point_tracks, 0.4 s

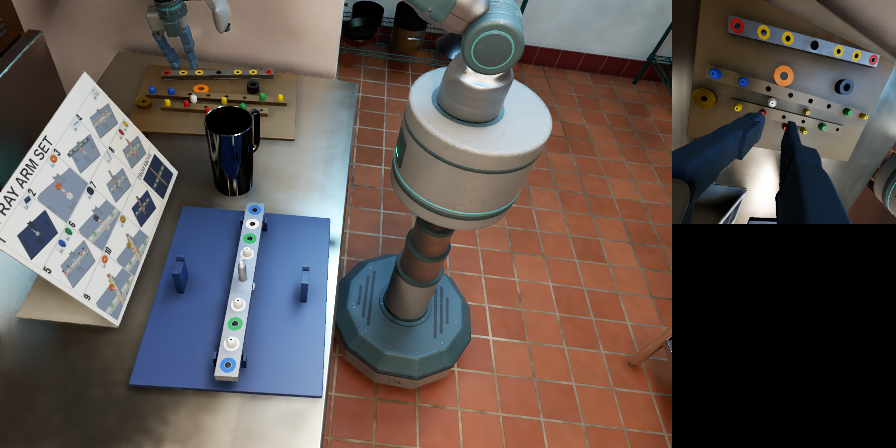R -370 -410 1262, 7 61 79, 100 -7 -4, 26. Base. Camera 1777, 10 -64 -76
0: (174.0, 17.6, 1.167)
1: (180.7, 62.5, 1.263)
2: (198.4, 61.0, 1.262)
base: (0.000, 0.000, 0.000)

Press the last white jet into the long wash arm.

0: (179.4, 38.6, 1.232)
1: (185.2, 79.3, 1.329)
2: (202.1, 78.0, 1.327)
